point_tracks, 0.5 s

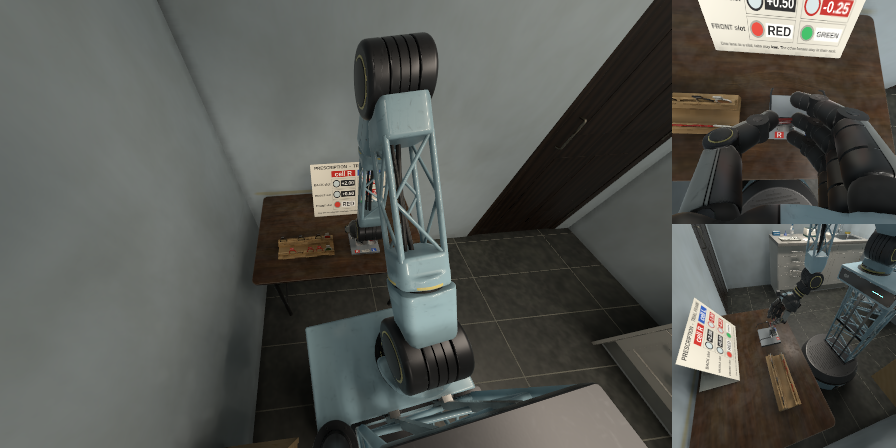R 108 18 1038, -1 1 100, 100 -9 1, 15, tips 0 -19 175, 30 16 177, 0 20 178, -30 16 177. Camera 1022, 0 -62 -79
0: (361.7, 227.3, 0.918)
1: (354.6, 227.3, 1.038)
2: (362.2, 226.6, 1.038)
3: (0.000, -0.019, 0.175)
4: (0.030, 0.016, 0.177)
5: (0.000, 0.020, 0.178)
6: (-0.030, 0.016, 0.177)

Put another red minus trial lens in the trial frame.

0: (378.8, 228.8, 0.939)
1: (371.5, 228.5, 1.058)
2: (375.8, 228.2, 1.059)
3: (0.000, -0.017, 0.174)
5: (0.000, 0.016, 0.177)
6: (-0.030, 0.015, 0.177)
